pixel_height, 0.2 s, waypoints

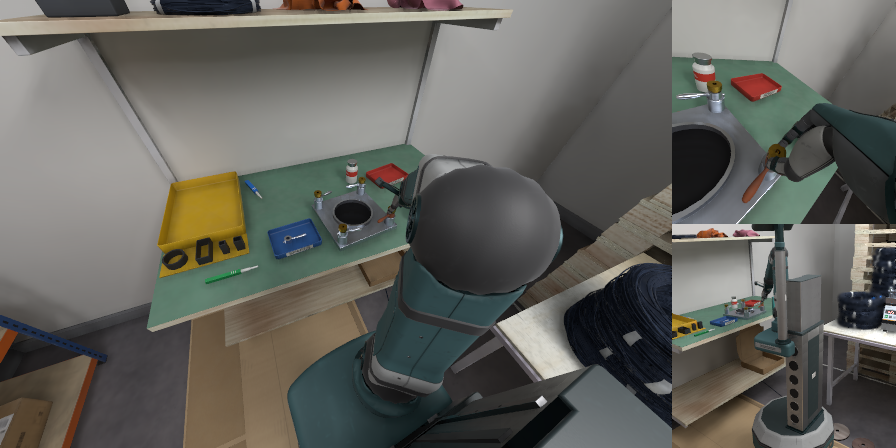R 193 502 561, -28 93 25, 65 -1 76, 9, tips 17 29 124, 15 62 125, 6 44 69. Base. Head -26 46. Camera 593, 0 72 70, 100 0 0

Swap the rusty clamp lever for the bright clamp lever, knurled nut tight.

R392207091490481487491t503537483i508464481m500500497
